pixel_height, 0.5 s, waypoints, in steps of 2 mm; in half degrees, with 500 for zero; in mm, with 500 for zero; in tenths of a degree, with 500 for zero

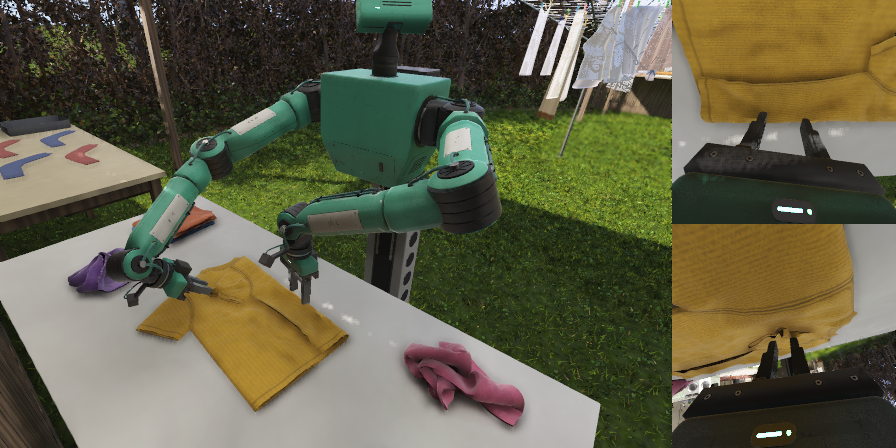R -336 616 726, 52 70 50, -64 -7 76, 19. L -78 592 686, 0 100 -1, -57 0 82, 50. Base. Camera 1461, 1 49 87, 100 -3 0

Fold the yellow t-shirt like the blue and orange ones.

R181286438494543545513 L288309445500554500481 B500500500
